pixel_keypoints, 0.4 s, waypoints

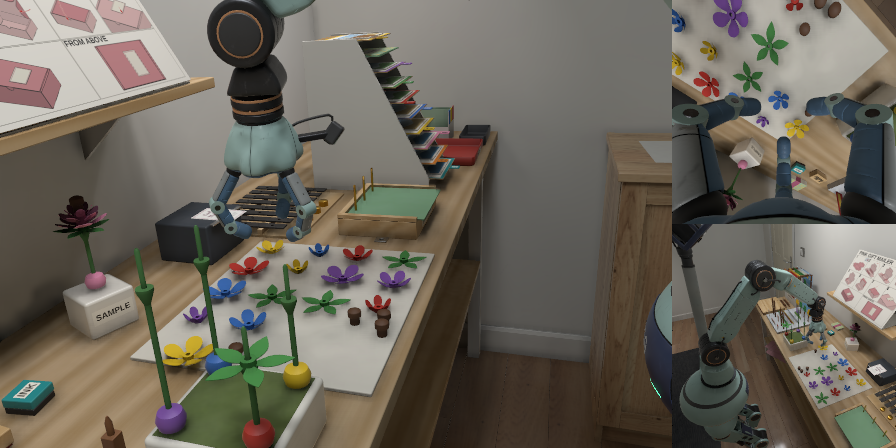R -80 5 778, 7 87 49, -22 49 -84, 56, tips 0 -36 137, 31 18 137, -31 18 137. Base. Camera 1236, -7 -93 -36

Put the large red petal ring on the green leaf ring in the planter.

R407426667422511655415551672t500501500i500500500m500500500
